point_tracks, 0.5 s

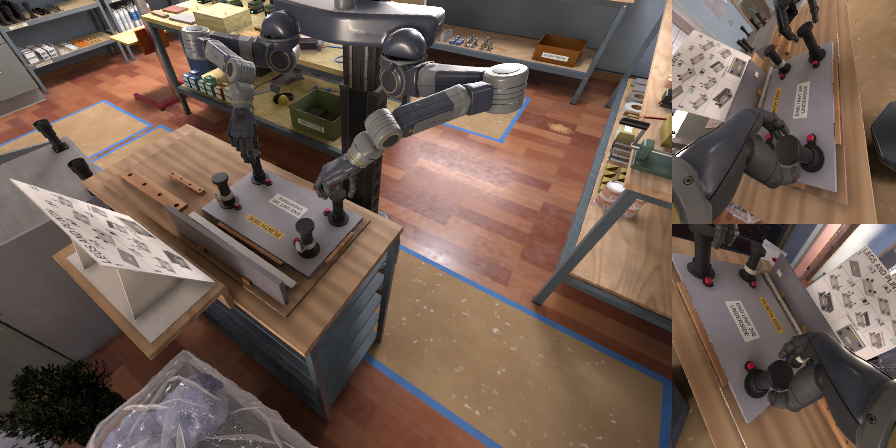R -263 -227 1033, 4 66 75, -6 75 -66, 54, tips 15 12 125, 24 82 126, 7 81 125, -10 41 65, -22 40 58. L 4 -85 894, 5 67 74, 100 1 -8, 54, tips 15 -12 124, 24 -81 126, 6 -81 125, -10 -41 65, -22 -40 59. Base. Camera 1605, -4 -67 -75
0: (242.9, 117.9, 0.943)
1: (255.1, 145.2, 1.057)
2: (249.7, 159.1, 1.008)
3: (0.015, 0.012, 0.125)
4: (0.024, 0.082, 0.126)
5: (0.007, 0.081, 0.125)
6: (-0.010, 0.041, 0.065)
7: (-0.022, 0.040, 0.058)
10: (334.4, 156.6, 0.805)
11: (350.0, 192.4, 0.891)
12: (323.3, 192.2, 0.897)
13: (0.015, -0.012, 0.124)
14: (0.024, -0.081, 0.126)
15: (0.006, -0.081, 0.125)
16: (-0.010, -0.041, 0.065)
17: (-0.022, -0.040, 0.059)
base: (0.000, 0.000, 0.000)

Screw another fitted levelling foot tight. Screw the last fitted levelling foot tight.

0: (242.8, 118.1, 0.944)
1: (248.0, 146.6, 1.054)
2: (256.7, 158.1, 1.011)
3: (0.015, 0.013, 0.125)
5: (0.007, 0.080, 0.125)
6: (-0.010, 0.040, 0.066)
7: (-0.022, 0.039, 0.059)
10: (334.9, 156.5, 0.805)
11: (347.4, 186.4, 0.908)
12: (325.9, 198.2, 0.880)
14: (0.024, -0.082, 0.126)
16: (-0.010, -0.040, 0.066)
17: (-0.021, -0.039, 0.060)
